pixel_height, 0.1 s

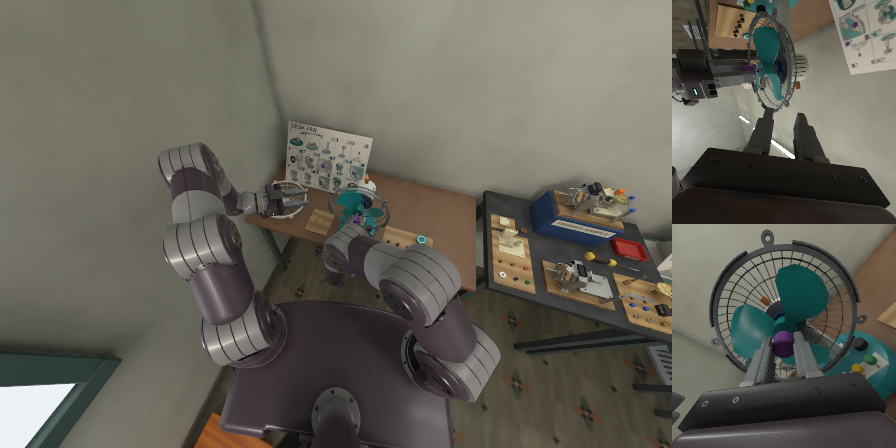R 69 686 459, 32 -1 95, 68 70 -22, 29. L -112 596 499, 94 21 29, -21 -32 92, 30. Base. Camera 903, 0 84 55, 100 0 0

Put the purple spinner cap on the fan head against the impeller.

R354220215500500500471 L302197307500500500500
